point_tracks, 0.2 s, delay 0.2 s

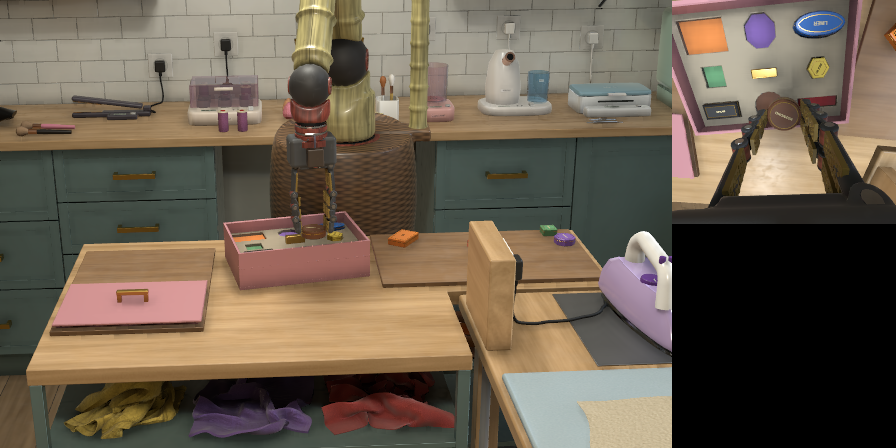R -46 -5 2113, 2 94 35, 98 -9 20, 48. Camera 829, -1 -94 -34
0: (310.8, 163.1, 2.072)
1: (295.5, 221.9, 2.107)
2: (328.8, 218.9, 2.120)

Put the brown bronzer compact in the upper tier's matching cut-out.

0: (297.9, 165.5, 2.065)
1: (283.9, 224.3, 2.100)
2: (314.2, 221.4, 2.114)
